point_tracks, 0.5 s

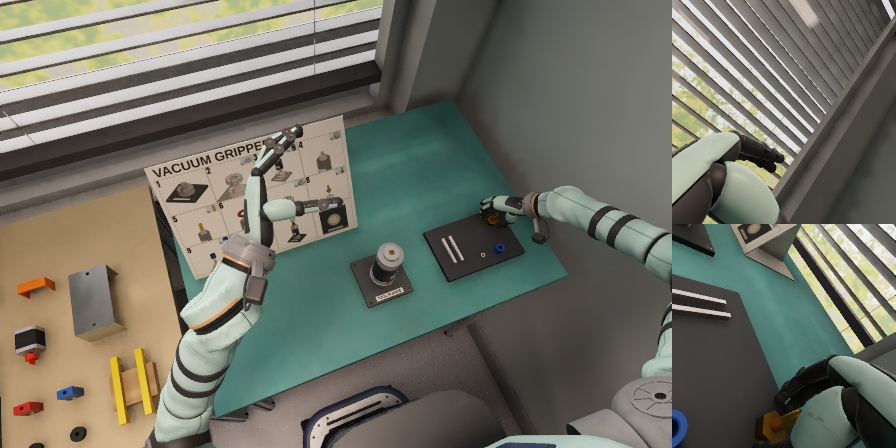R 404 -11 1054, -4 44 89, -78 -58 25, 35, tips 13 15 104, 18 63 105, 3 63 106. L -26 -68 495, 87 -48 15, 49 87 -6, 81, tips 13 10 103, 18 -89 104, 3 -89 105. Base. Camera 953, 4 -44 -90
0: (511.7, 195.1, 0.946)
1: (501.1, 224.8, 1.047)
2: (482.4, 212.5, 1.061)
3: (0.013, 0.015, 0.104)
4: (0.018, 0.063, 0.105)
5: (0.003, 0.063, 0.106)
10: (223.8, 213.8, 0.477)
11: (333.9, 202.8, 0.492)
12: (293.5, 131.1, 0.497)
13: (0.013, 0.010, 0.103)
14: (0.018, -0.089, 0.104)
15: (0.003, -0.089, 0.105)
base: (0.000, 0.000, 0.000)

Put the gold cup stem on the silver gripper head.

0: (511.1, 195.8, 0.948)
1: (499.0, 224.2, 1.050)
2: (483.6, 214.0, 1.062)
3: (0.013, 0.020, 0.104)
4: (0.018, 0.059, 0.105)
5: (0.003, 0.057, 0.105)
10: (223.8, 214.0, 0.477)
11: (333.9, 202.9, 0.492)
12: (293.4, 131.3, 0.497)
